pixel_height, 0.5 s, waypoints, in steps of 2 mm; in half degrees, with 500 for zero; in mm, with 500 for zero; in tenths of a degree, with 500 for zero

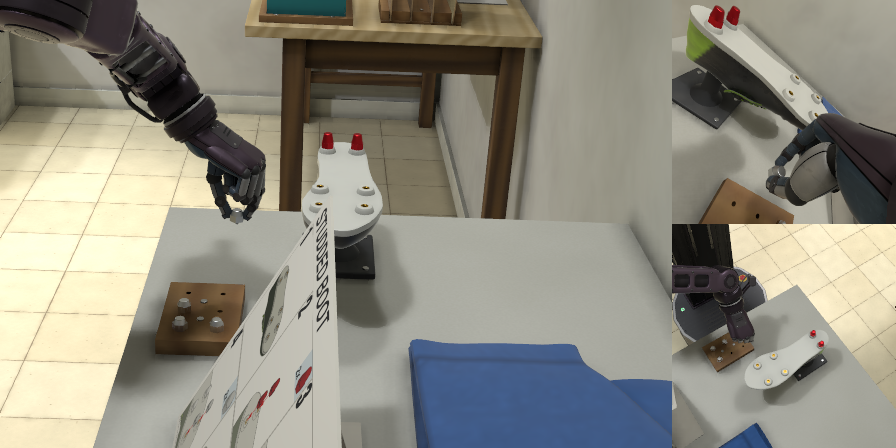R -94 567 1226, 0 100 0, 99 0 -12, 5, tips 13 26 104, 14 50 105, 6 38 52, -8 34 48, -18 34 43. Base. Camera 1499, 2 43 90, 100 -4 0

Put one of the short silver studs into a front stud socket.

R310150504500491500495t501509497i501491497m500500500r499501499l500501499 B500500500
